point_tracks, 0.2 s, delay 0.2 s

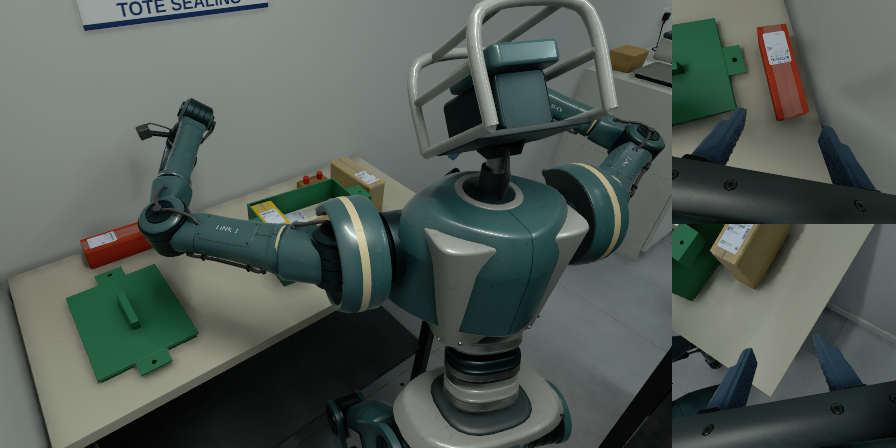R 307 -197 1214, -52 63 58, 18 -58 80, 60. L -414 -80 1082, -54 73 41, -18 -58 79, 76. Base. Camera 763, 3 -80 -60
0: (484.4, 112.5, 1.145)
1: (452.4, 154.7, 1.182)
2: (451.8, 141.1, 1.246)
10: (178.5, 147.8, 1.032)
11: (160.3, 178.5, 1.120)
12: (155.1, 200.0, 1.044)
base: (0.000, 0.000, 0.000)

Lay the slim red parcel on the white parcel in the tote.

0: (484.4, 112.4, 1.145)
1: (452.4, 154.6, 1.182)
2: (451.8, 141.0, 1.246)
10: (155.1, 154.2, 1.058)
11: (131.1, 189.1, 1.123)
12: (140.4, 208.9, 1.058)
